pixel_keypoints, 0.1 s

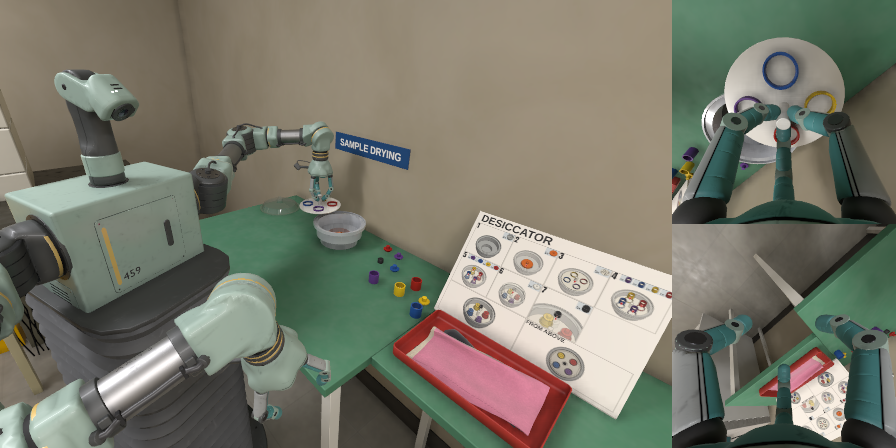R -74 265 550, 16 68 72, 45 -69 56, 80, tips 0 -48 147, 41 24 147, -42 24 147. L -62 -106 1279, -3 90 44, -36 -42 83, 10, tips 0 13 146, 12 -6 147, -11 -7 146. Base. Camera 616, 3 -90 -44

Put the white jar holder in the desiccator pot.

R434691499438781497471691502t500500500i500500500m500500500 L489415484488460480489462488t500486493i479512486m518510488 B500500500
